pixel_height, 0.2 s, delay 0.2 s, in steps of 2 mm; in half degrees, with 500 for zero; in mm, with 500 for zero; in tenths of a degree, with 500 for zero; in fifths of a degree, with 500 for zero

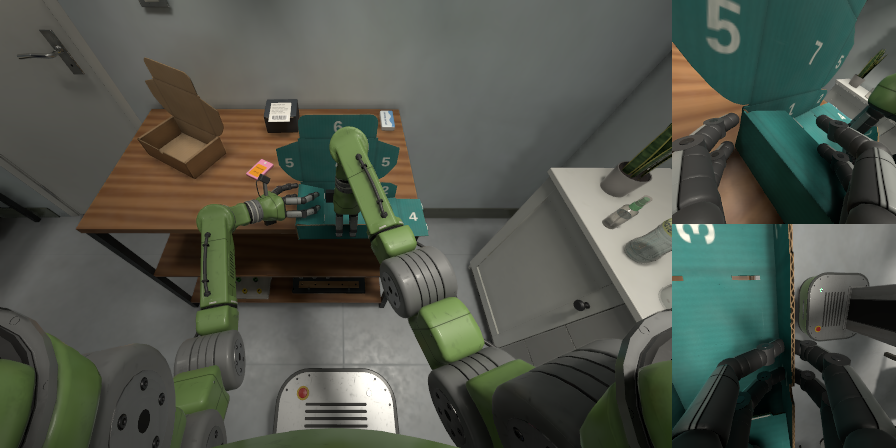R 27 637 406, -1 98 -20, 0 -20 -98, 0, tips 18 -5 145, 18 7 147, -18 8 146, -18 -4 146. L -87 613 503, 76 33 56, 65 -38 -66, 85, tips 19 43 147, 18 -58 146, -18 -69 147, -18 49 146. Base. Head 0 56. Camera 1481, 0 83 56, 100 0 0

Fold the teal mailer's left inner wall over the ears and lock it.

R345229422500500500500t500522487i500461472m500462471r500535476 L305195433492486510498t500498500i500500500m500500500r500499500 B500500500 E500500
